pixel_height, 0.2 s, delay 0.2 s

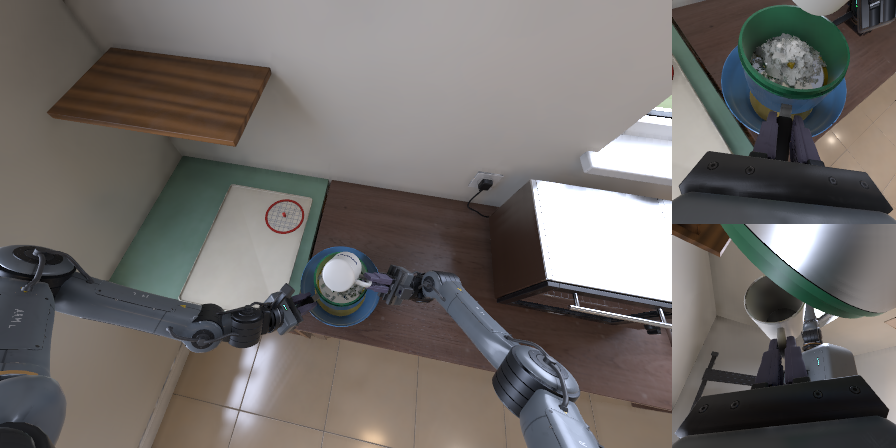R 82 649 167, -81 -59 -4, -37 55 -75, 10. L -78 764 138, 58 72 38, 56 0 -83, 21. Base. Camera 908, 0 89 45, 100 0 0

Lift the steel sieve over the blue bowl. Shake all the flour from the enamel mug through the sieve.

R368280258500500500490 L307301145501500499479 B500500500
